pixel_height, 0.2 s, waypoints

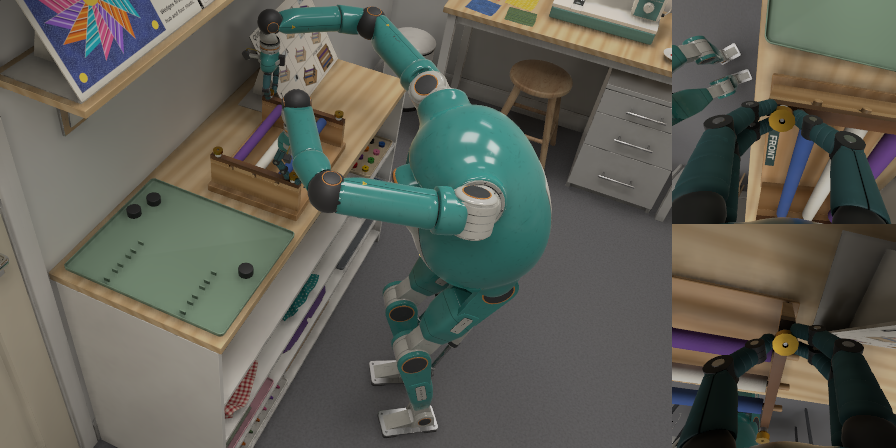R -99 1262 1844, 1 100 -1, 15 1 99, 16, tips 0 -17 145, 12 15 146, -12 16 147. L -10 1263 1462, 1 100 0, -96 1 28, 15, tips 0 17 145, 12 -16 146, -12 -16 146. Base. Camera 1403, 6 70 71, 100 -8 0

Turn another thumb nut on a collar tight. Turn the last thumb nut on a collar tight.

R268091141500553500485t500523489i500483493m500481493 L293174141500553500485t500484493i500513495m500514494 B500500500
